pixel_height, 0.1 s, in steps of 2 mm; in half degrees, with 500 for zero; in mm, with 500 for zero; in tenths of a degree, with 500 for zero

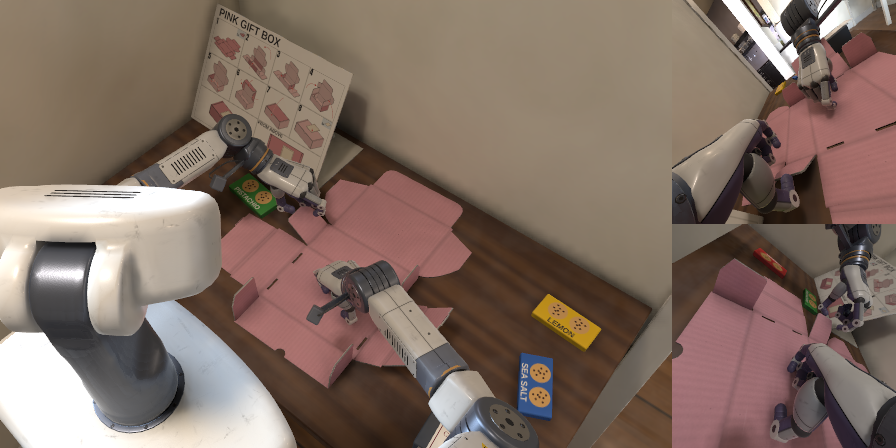R -15 1107 662, 1 100 1, -52 0 85, 31, tips 13 15 107, 16 78 107, 6 44 74, -10 40 66, -21 39 59. L -76 1058 848, 28 95 -10, -88 30 37, 26, tips 16 -21 105, 16 -79 108, 6 -44 74, -10 -40 66, -21 -39 60. Base. Camera 1866, -1 79 61, 100 1 0

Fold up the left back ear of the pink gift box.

R333311370499500502501t506500503i499501501m500499500r500500500l500500500 L307219399498500499501t504501501i500500500m500500500r500500501l500500500 B500500500
